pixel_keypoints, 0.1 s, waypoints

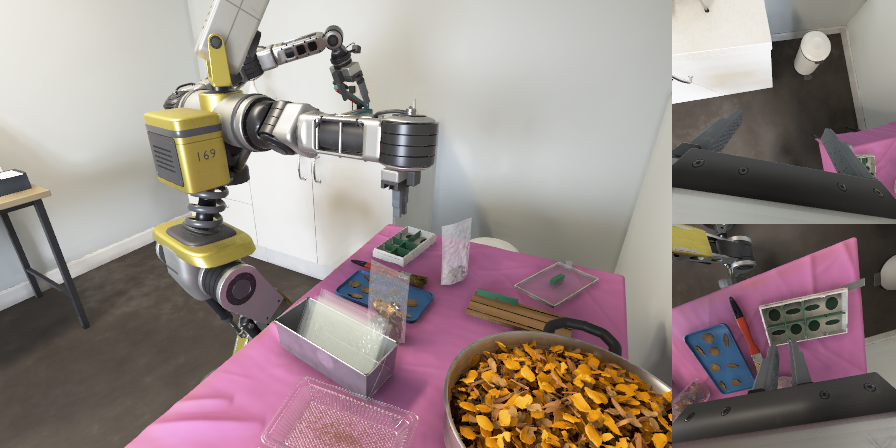R 162 -33 977, 4 91 42, 62 -35 70, 16. L 67 -436 1335, 36 72 59, 57 33 -75, 110. Base. Camera 520, -4 -91 -42

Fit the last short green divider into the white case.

R570399475565472476572466476 L506262500530314500507309500 B500500500
